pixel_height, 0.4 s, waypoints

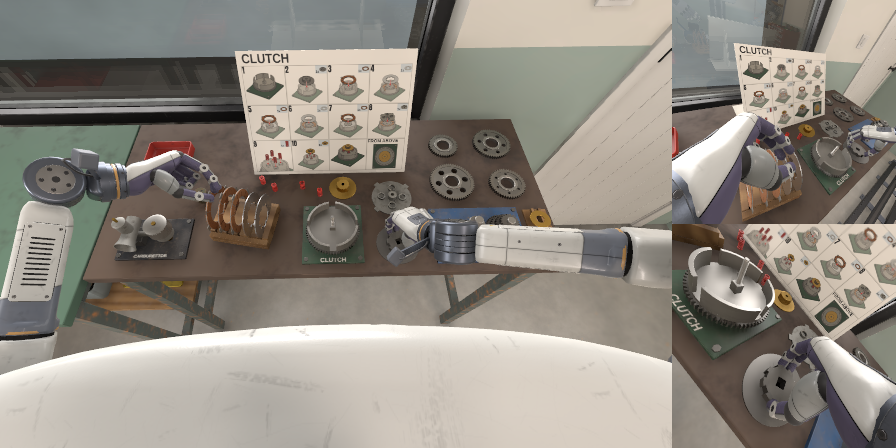R 153 672 315, 0 100 0, -36 0 93, 48, tips 15 16 124, 24 79 125, 6 79 125, -9 41 58, -21 40 53. L -245 493 337, 74 64 -18, -24 0 -97, 9, tips 15 -35 124, 24 -59 125, 6 -59 126, -10 -40 67, -21 -39 59. Base. Head -1 62. Camera 692, 0 88 47, 100 0 0

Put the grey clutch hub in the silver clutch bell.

R394228074500500500485t501521496i499489499m500488497r500500499l500500500 L209190200500500500501t500500500i500500501m500500499r500501500l500500501 B500500500
